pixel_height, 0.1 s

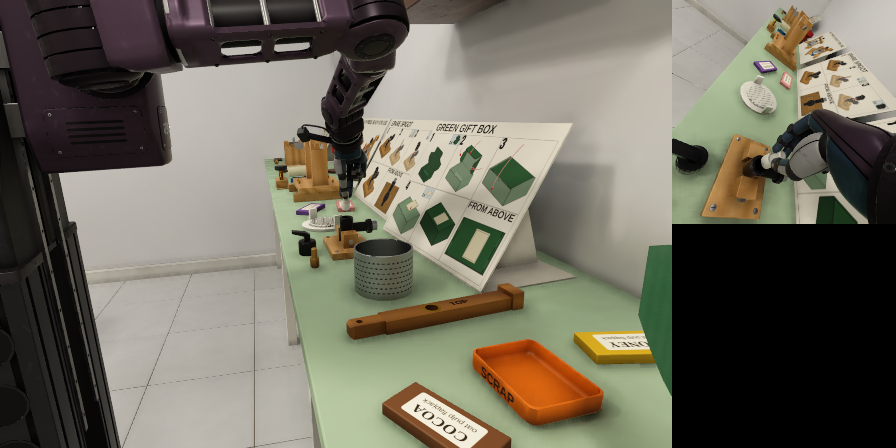R 13 168 892, 0 100 0, 15 0 99, 5, tips 12 30 104, 20 46 105, 5 48 106, -8 35 49, -18 34 45. Base. Camera 296, -1 26 97, 100 4 0

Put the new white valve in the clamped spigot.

R345194124500500500495t500505498i500498500m500498499r500500500l500499500 B500500500
